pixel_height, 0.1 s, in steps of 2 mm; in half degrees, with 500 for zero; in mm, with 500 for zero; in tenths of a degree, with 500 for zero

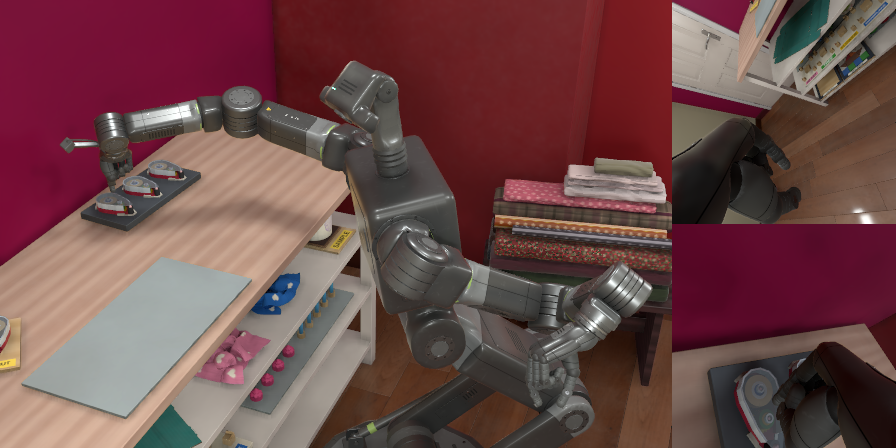R -568 1041 1953, 0 100 0, -28 0 96, 0, tips 21 44 80, 17 48 125, 6 44 74, -10 40 67, -22 38 59. L 342 1019 1140, -4 91 -41, 100 0 -10, 12, tips 15 -27 124, 16 -65 126, 7 -44 74, -10 -40 66, -21 -39 59. Base. Camera 1941, -1 51 86, 100 1 0

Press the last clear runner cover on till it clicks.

R114191444t500500500i500501500m500500500r500500500l500500500 L548398461500500500500t500500500i500500500m500500499r500500500l501500499
